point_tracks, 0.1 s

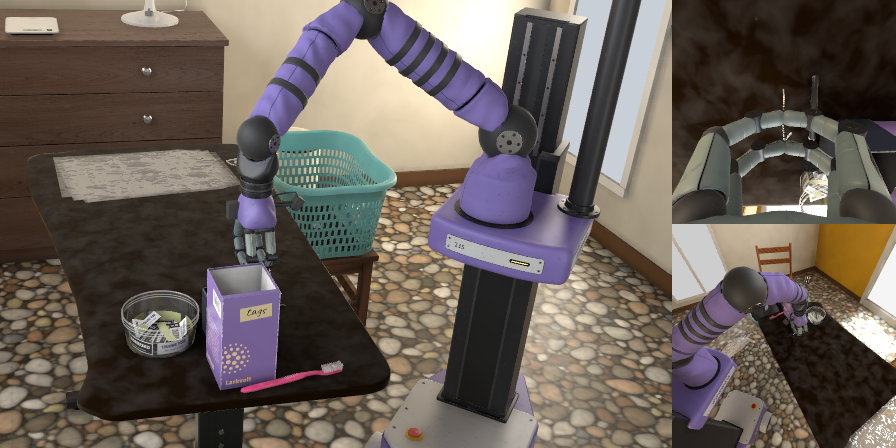R -154 77 1540, -8 90 43, 37 43 -82, 0, tips 19 -6 131, 18 6 131, -18 6 131, -18 -6 131. Camera 824, 8 -90 -43
0: (254.7, 206.1, 1.488)
1: (250.7, 261.9, 1.548)
2: (253.8, 267.0, 1.532)
3: (0.019, -0.006, 0.131)
4: (0.018, 0.006, 0.131)
5: (-0.018, 0.006, 0.131)
6: (-0.018, -0.006, 0.131)

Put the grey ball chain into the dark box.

0: (254.8, 202.5, 1.483)
1: (250.9, 258.7, 1.543)
2: (254.0, 263.7, 1.527)
3: (0.019, 0.000, 0.127)
4: (0.018, -0.003, 0.125)
5: (-0.018, -0.004, 0.125)
6: (-0.018, 0.004, 0.125)
